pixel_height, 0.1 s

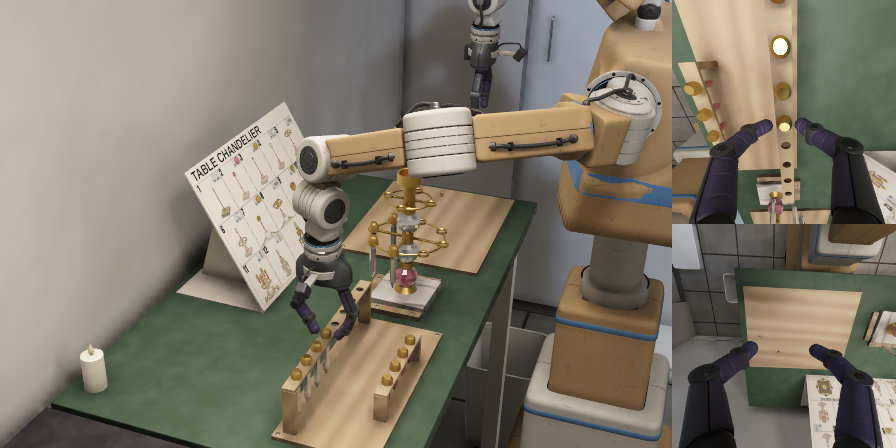R 308 670 1861, 0 100 0, -36 0 -93, 60, tips 0 -39 146, 0 38 147. L -15 833 1258, 3 100 6, -93 0 37, 25, tips 0 21 146, 0 -21 147. Base. Camera 934, 0 45 89, 100 0 0

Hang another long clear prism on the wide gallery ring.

R479107264500500500501t500499500i500500500 L325330098500500500489t500496500i500506500
